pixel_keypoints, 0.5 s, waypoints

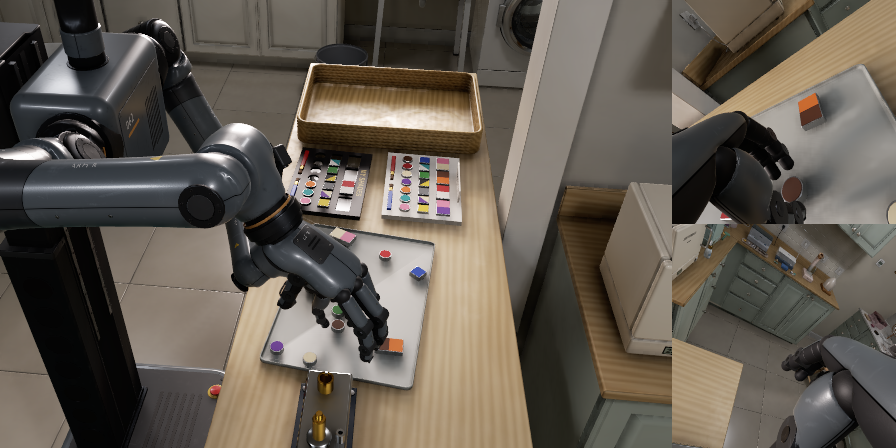R -6 108 787, -2 77 63, 91 27 -31, 96, tips 17 -13 122, 29 106 123, 6 107 125, -18 107 121. L 3 193 1345, 2 76 65, -98 14 -13, 33, tips 17 -22 123, 26 -72 124, 6 -72 125, -13 -40 66. Base. Camera 1033, 2 -77 -63

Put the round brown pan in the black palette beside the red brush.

R495520500 L499584505491649505511644504t500494500i500507500m500509500r500500500 B500500500
